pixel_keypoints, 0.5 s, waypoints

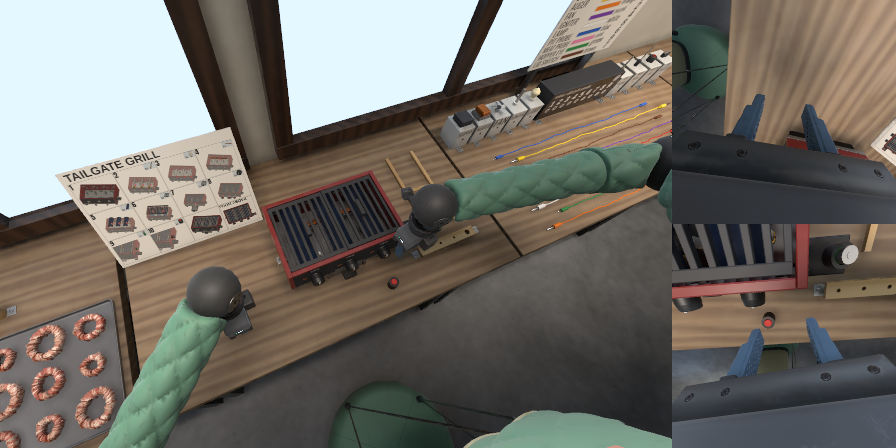R 190 59 825, -4 46 89, 84 -47 28, 54. L -217 214 729, -4 47 88, -46 -79 40, 48. Base. Camera 905, 4 -47 -88

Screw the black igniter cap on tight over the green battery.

R569553565552593552566562561 L392618500 B500500500
